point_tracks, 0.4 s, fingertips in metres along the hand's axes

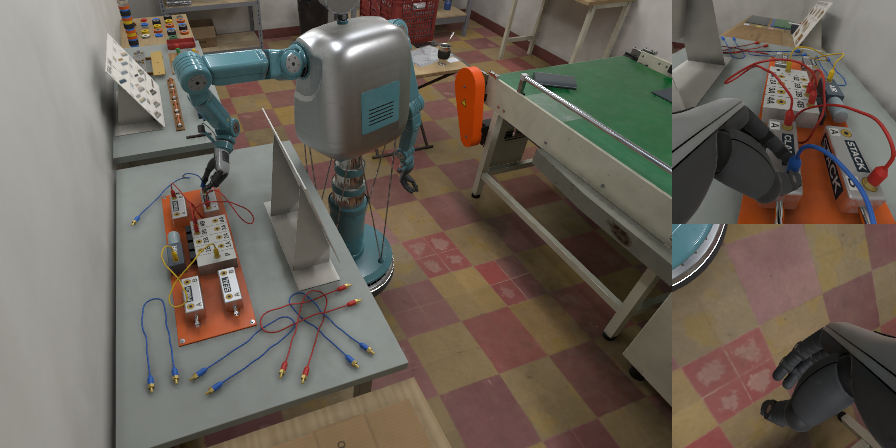R 386 -168 2226, 59 79 18, -39 7 92, 25, tips 15 27 124, 21 67 125, 4 67 126. L -442 -127 1516, -63 77 12, -61 -59 53, 2, tips 12 -34 124, 16 -56 125, 6 -45 63. Base. Camera 1795, 2 -75 -67
0: (399.4, 169.4, 2.204)
1: (415.5, 188.4, 2.205)
2: (410.6, 189.7, 2.247)
3 thumb: (0.015, 0.027, 0.124)
4 index: (0.021, 0.067, 0.125)
5 middle: (0.004, 0.067, 0.126)
10: (225.3, 157.3, 1.501)
11: (202.5, 183.6, 1.522)
12: (205.5, 187.1, 1.510)
13 thumb: (0.012, -0.034, 0.124)
14 index: (0.016, -0.056, 0.125)
15 middle: (0.006, -0.045, 0.063)
base: (0.000, 0.000, 0.000)

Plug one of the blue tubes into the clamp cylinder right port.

0: (399.4, 169.4, 2.204)
1: (415.5, 188.4, 2.205)
2: (410.5, 189.7, 2.247)
5 middle: (0.004, 0.067, 0.125)
10: (225.3, 158.4, 1.504)
11: (202.8, 184.7, 1.525)
12: (205.6, 188.0, 1.514)
13 thumb: (0.018, -0.068, 0.107)
14 index: (0.023, -0.023, 0.106)
15 middle: (0.006, -0.045, 0.064)
